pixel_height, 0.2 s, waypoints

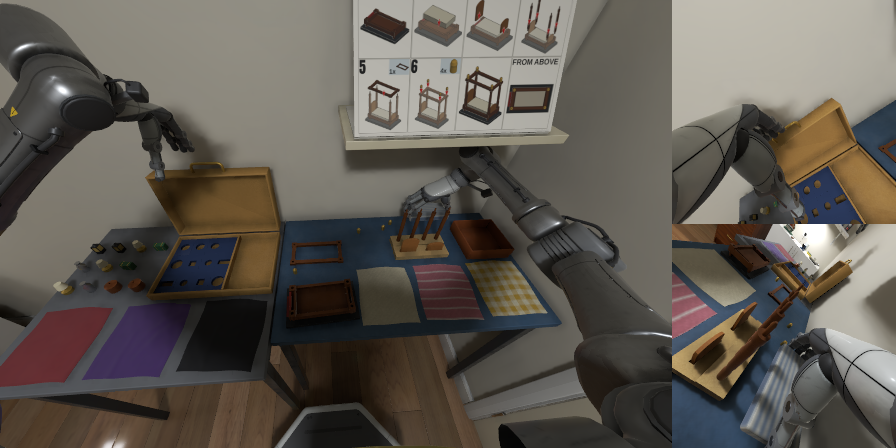R 326 553 604, -1 99 12, -100 0 -7, 104, tips 7 -29 125, 25 124 128, 6 124 128, -11 122 126. L -357 258 458, 0 100 0, 7 0 -100, 104, tips 9 10 133, 25 -112 135, 7 -113 135, -11 -113 131. Base. Head -4 45. Camera 630, 0 71 70, 100 0 0

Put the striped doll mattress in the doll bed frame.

R416211085500500500500t497505502i500494503m500498500r500495502 L174159372500500500500 B500500500
